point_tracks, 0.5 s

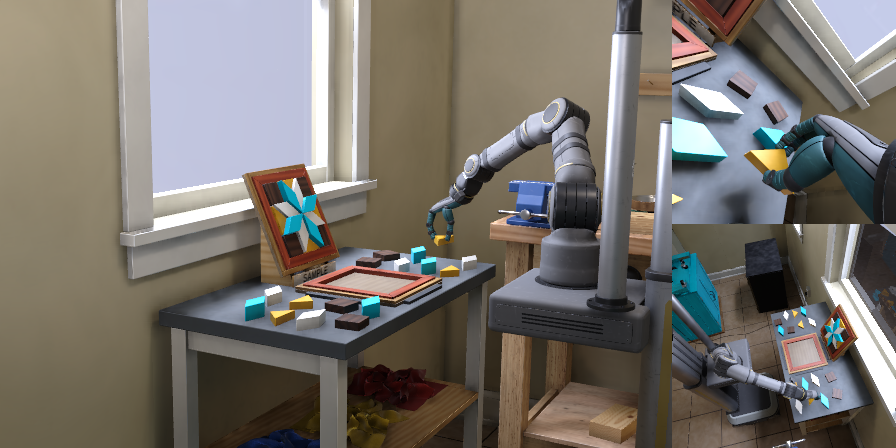R 277 31 2429, -1 98 18, -76 -12 64, 30, tips 13 17 105, 18 59 106, 4 59 106. Base. Camera 527, 1 -99 -17
0: (440.6, 190.0, 2.407)
1: (447.1, 236.0, 2.413)
2: (431.5, 233.5, 2.445)
3: (0.013, 0.017, 0.105)
4: (0.018, 0.059, 0.106)
5: (0.004, 0.059, 0.106)
base: (0.000, 0.000, 0.000)

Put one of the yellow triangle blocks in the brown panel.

0: (426.9, 188.2, 2.296)
1: (431.5, 235.9, 2.307)
2: (419.6, 234.3, 2.327)
3: (0.013, 0.020, 0.104)
4: (0.018, 0.057, 0.105)
5: (0.004, 0.058, 0.105)
